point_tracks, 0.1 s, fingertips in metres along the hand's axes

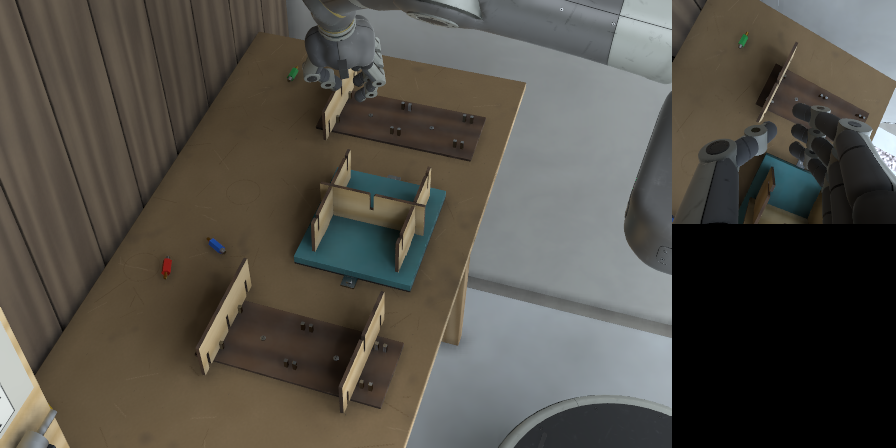R 18 -252 1660, 10 33 94, 99 -14 -5, 19, tips 0 -22 176, 30 19 178, 0 20 178, -30 19 178. Base. Camera 2083, -3 -67 -74
0: (339.4, 42.9, 1.547)
1: (334.7, 79.7, 1.661)
2: (356.6, 76.5, 1.659)
3 thumb: (0.000, -0.022, 0.176)
4 index: (0.030, 0.019, 0.178)
5 middle: (0.000, 0.020, 0.178)
6 ring: (-0.030, 0.019, 0.178)
base: (0.000, 0.000, 0.000)

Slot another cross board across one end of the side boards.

0: (330.9, 32.5, 1.572)
1: (331.1, 68.2, 1.687)
2: (352.8, 67.3, 1.680)
5 middle: (0.000, 0.021, 0.178)
